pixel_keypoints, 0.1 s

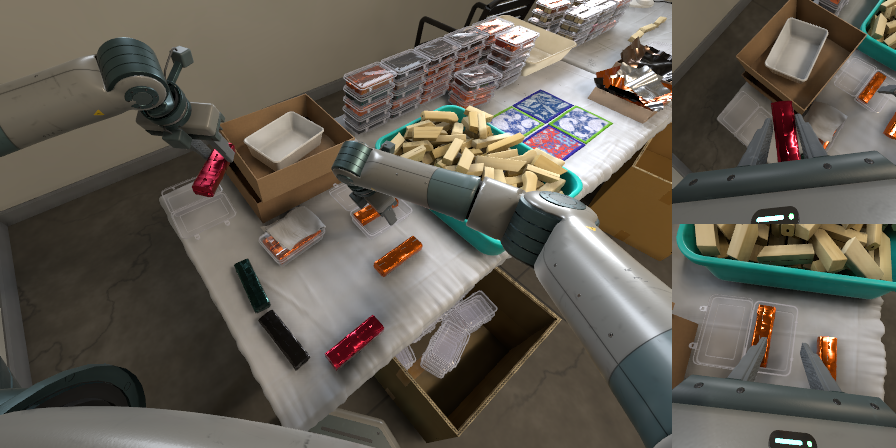R 125 -34 843, 35 32 88, 58 66 -48, 62. L -255 -151 682, 7 19 98, 99 11 -9, 42. Base. Head 13 53. Camera 732, 0 -60 -80

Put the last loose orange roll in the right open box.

R543492431544500441566533438 L352353499393396500369392499 B500500500
